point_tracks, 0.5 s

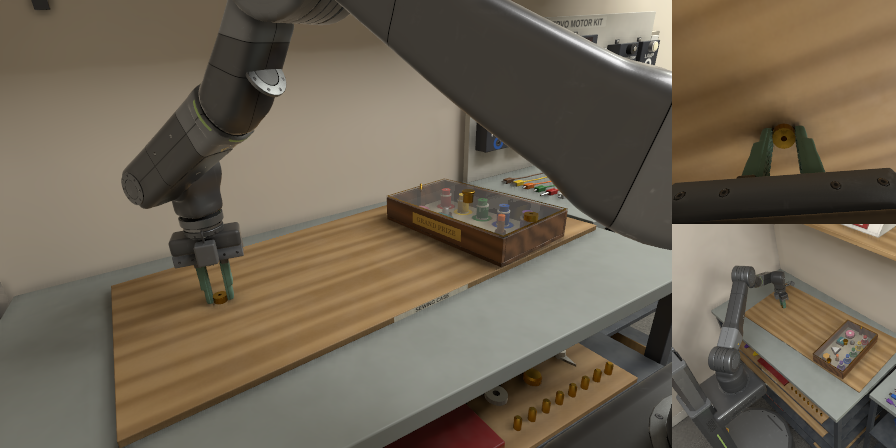R -206 123 685, 9 92 37, 97 -17 18, 24. Base. Camera 381, -9 -92 -38
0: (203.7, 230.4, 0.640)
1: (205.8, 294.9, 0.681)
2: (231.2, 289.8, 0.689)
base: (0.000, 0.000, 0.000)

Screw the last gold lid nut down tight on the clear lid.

0: (204.7, 230.4, 0.641)
1: (208.7, 294.5, 0.682)
2: (230.3, 290.2, 0.689)
